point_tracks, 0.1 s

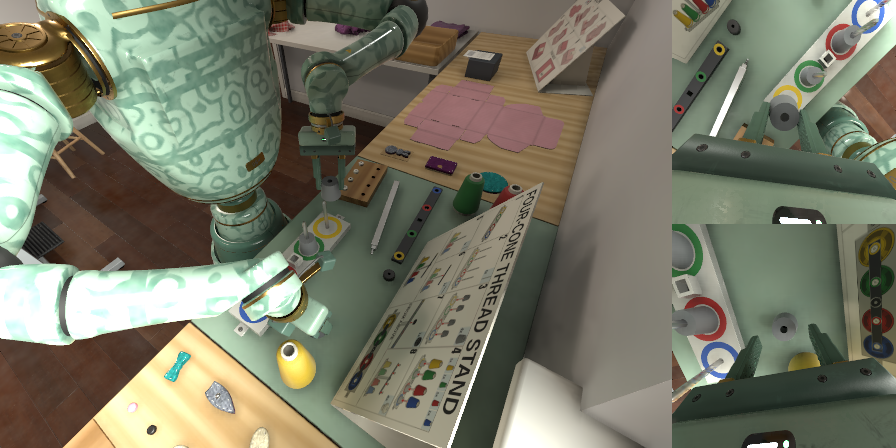R -48 177 566, 20 47 86, 82 39 -41, 66. L -13 -90 665, 4 83 56, -100 -1 9, 39. Base. Camera 604, -6 -66 -75
0: (288.0, 300.7, 0.463)
1: (292.0, 305.0, 0.584)
2: (328.0, 328.6, 0.548)
10: (326.2, 127.9, 0.599)
11: (316.1, 182.3, 0.668)
12: (342.4, 182.3, 0.663)
base: (0.000, 0.000, 0.000)

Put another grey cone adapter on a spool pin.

0: (288.1, 300.6, 0.463)
1: (292.1, 305.0, 0.584)
2: (328.2, 328.6, 0.548)
10: (319.4, 131.9, 0.606)
11: (318.2, 185.2, 0.674)
12: (327.2, 185.3, 0.672)
